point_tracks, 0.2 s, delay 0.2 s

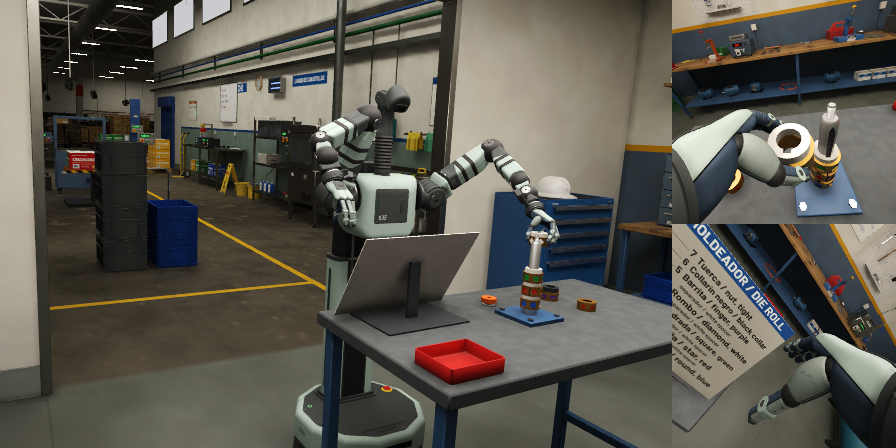R 22 -9 1638, -5 99 16, 49 16 -85, 81, tips 13 -10 103, 18 89 104, 3 90 105, -11 90 102. L 656 50 1820, -44 81 -37, -77 -14 62, 52, tips 12 -7 105, 20 -71 105, 5 -72 105, -8 -36 47. Base. Camera 546, 5 -99 -16
0: (344.8, 178.7, 1.619)
1: (334.1, 217.3, 1.681)
2: (351.7, 222.8, 1.595)
3: (0.013, -0.010, 0.103)
4: (0.018, 0.089, 0.104)
5: (0.003, 0.090, 0.105)
6: (-0.011, 0.090, 0.102)
10: (549.4, 208.5, 1.865)
11: (527.2, 236.8, 1.843)
12: (549.3, 240.2, 1.798)
13: (0.012, -0.007, 0.105)
14: (0.020, -0.071, 0.105)
15: (0.005, -0.072, 0.105)
16: (-0.008, -0.036, 0.047)
base: (0.000, 0.000, 0.000)

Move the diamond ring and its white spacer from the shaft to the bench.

0: (344.5, 178.8, 1.619)
1: (333.9, 217.3, 1.681)
2: (351.4, 222.8, 1.595)
10: (539.3, 231.0, 1.923)
11: (517.6, 258.3, 1.905)
12: (533.4, 261.6, 1.864)
13: (0.015, -0.039, 0.098)
14: (0.019, -0.056, 0.104)
15: (0.005, -0.055, 0.101)
